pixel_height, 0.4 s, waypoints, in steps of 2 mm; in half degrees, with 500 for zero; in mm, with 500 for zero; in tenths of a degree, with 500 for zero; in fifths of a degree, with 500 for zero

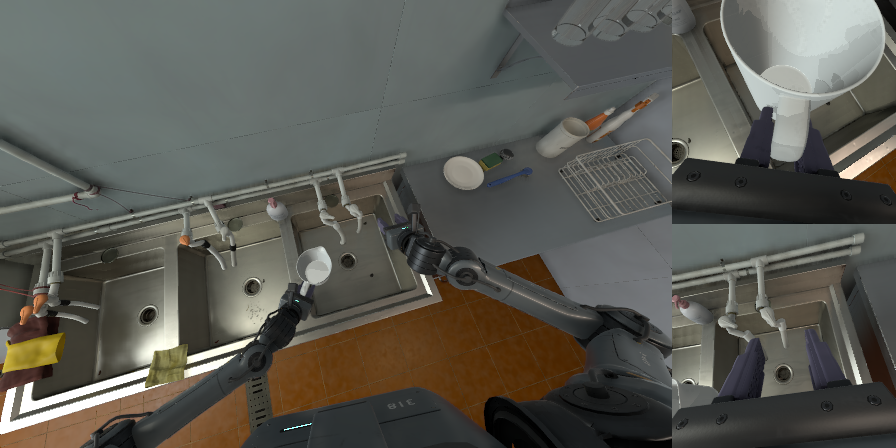R 166 647 261, -19 70 69, 97 0 26, 45. L -101 818 77, 24 76 61, 93 0 -37, 26. Base. Head -10 69. Camera 1848, 0 93 36, 100 0 0

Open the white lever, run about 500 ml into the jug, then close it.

R388220601 L306287515500500500474 B499625519
